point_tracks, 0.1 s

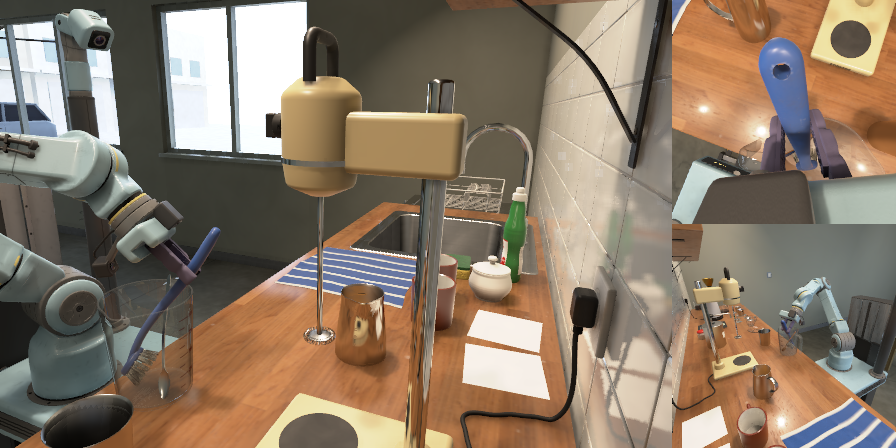R -207 65 619, 67 72 18, 12 14 -98, 24. Camera 396, 2 -97 -26
0: (126.0, 207.1, 0.598)
1: (192.6, 265.2, 0.641)
2: (186.1, 272.6, 0.598)

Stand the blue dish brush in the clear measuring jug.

0: (126.0, 206.6, 0.597)
1: (190.8, 266.7, 0.629)
2: (187.9, 270.0, 0.609)
